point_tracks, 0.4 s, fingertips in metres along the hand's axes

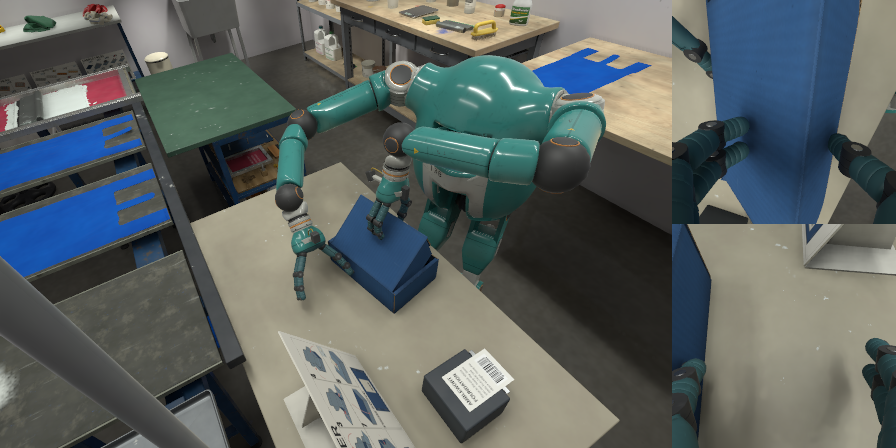R -27 148 953, 40 92 0, -84 36 -41, 126, tips 0 -74 146, 12 74 146, -12 74 146. L 132 5 935, -2 78 62, 76 -39 52, 64, tips 0 45 145, 12 -36 146, -12 -37 146. Base. Camera 817, -9 -72 -69
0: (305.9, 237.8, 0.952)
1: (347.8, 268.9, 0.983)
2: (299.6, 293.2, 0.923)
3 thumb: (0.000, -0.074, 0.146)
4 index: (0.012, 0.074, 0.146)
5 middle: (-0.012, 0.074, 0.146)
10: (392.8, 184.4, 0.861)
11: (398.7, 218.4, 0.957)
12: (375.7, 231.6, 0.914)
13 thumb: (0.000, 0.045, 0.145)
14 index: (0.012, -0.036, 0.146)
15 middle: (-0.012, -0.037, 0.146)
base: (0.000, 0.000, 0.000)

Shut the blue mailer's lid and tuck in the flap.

0: (305.9, 237.8, 0.952)
1: (347.9, 268.9, 0.983)
2: (299.6, 293.3, 0.923)
3 thumb: (0.000, -0.077, 0.144)
10: (389.4, 190.1, 0.862)
11: (392.5, 225.1, 0.953)
12: (374.7, 235.3, 0.919)
13 thumb: (0.000, 0.040, 0.145)
14 index: (0.012, -0.033, 0.146)
15 middle: (-0.012, -0.033, 0.146)
